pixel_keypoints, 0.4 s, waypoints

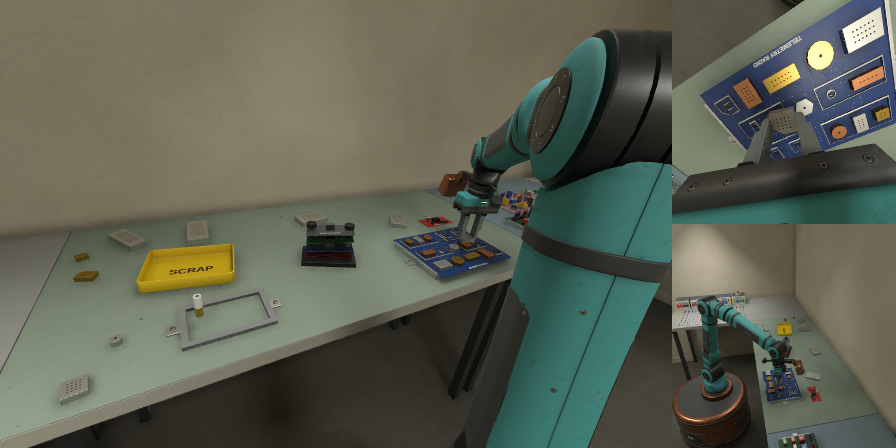R 373 29 857, -9 89 44, -97 2 -23, 32. Base. Camera 436, 8 -90 -44

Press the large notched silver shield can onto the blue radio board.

R675464498662522496658524500 B500500500
